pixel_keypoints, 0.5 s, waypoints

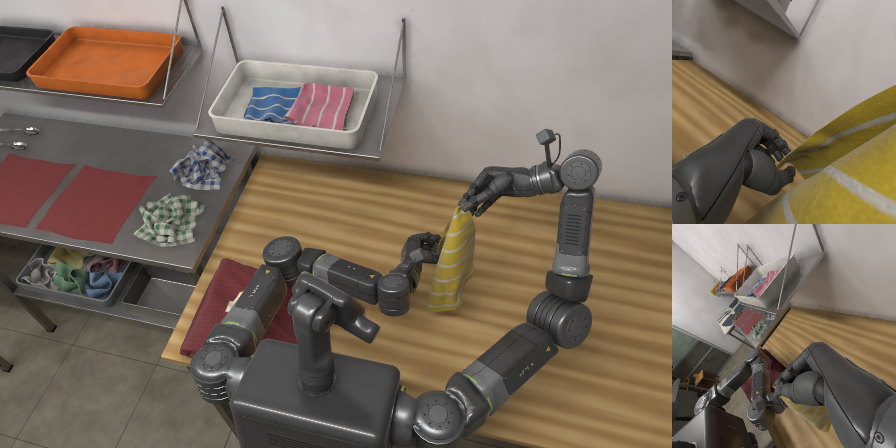R 265 -41 1160, -78 62 6, -32 -48 82, 0, tips 14 42 126, 20 51 126, 4 49 127, -12 47 122, -27 49 109. L 256 56 1371, 87 -7 49, 39 69 -61, 14, tips 15 -33 124, 21 -62 125, 4 -63 125, -13 -62 122, -27 -64 109. Base. Camera 1293, -10 -62 -78

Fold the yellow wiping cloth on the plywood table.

R676414500t503526490i500485494m501492496r500501500l500500500 L565541499608540501603529498t500497500i500502500m500502500r500503500l500503500 B500501500
